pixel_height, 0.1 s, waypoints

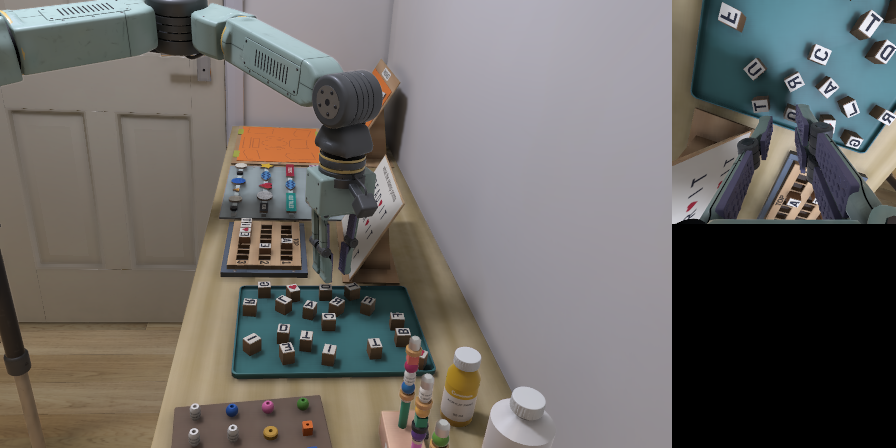R 24 430 740, -1 100 0, -90 -1 -44, 24. Base. Camera 493, 3 44 90, 100 -6 0

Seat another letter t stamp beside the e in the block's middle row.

R346268058500494499500 B500500500
